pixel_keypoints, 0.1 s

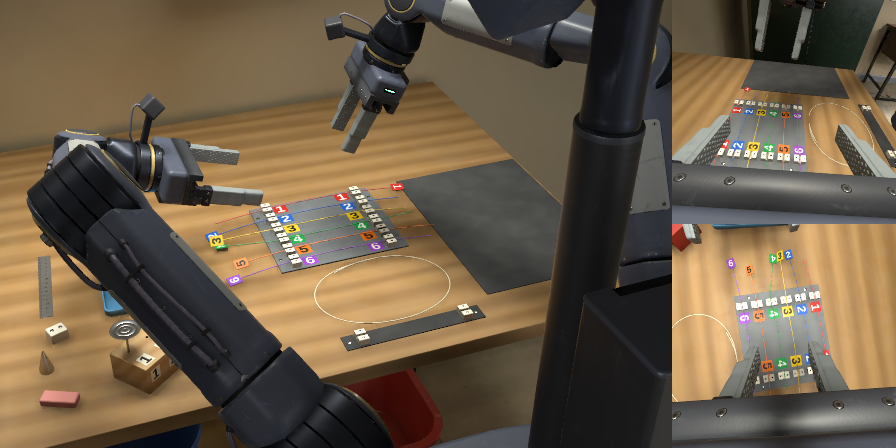R 14 -132 1366, -42 77 48, -25 -61 75, 50. L -133 -66 1322, 90 7 44, 35 51 -79, 110. Base. Camera 807, -1 -84 -55

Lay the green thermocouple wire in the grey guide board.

done
